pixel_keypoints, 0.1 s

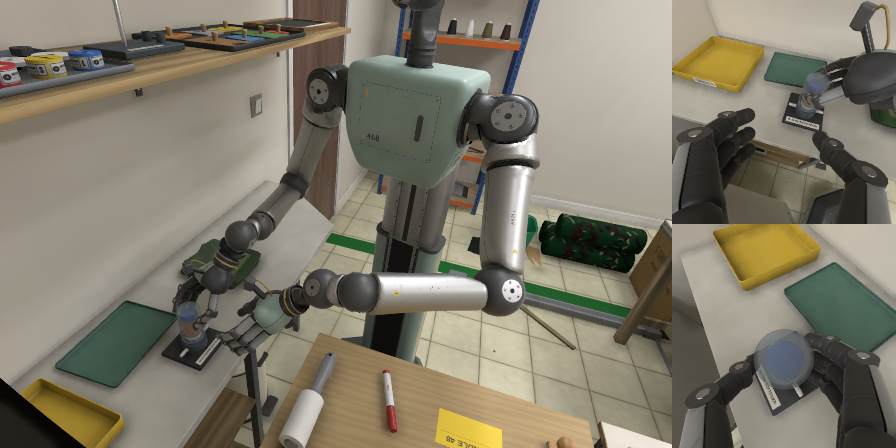R -362 227 929, -53 84 0, -69 -44 58, 55, tips 0 -36 145, 23 31 147, 0 36 147, -23 32 146. L -217 223 815, -82 42 40, 13 -54 83, 66, tips 0 42 145, 23 -41 146, 0 -41 146, -23 -41 146. Base. Camera 827, 6 -84 -54

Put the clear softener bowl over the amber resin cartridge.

R375570482365648499343618492t500491500i500511500m500508500r500510500 L442623500408627503393675496t500500500i500500500m500500500r500500500 B500500500
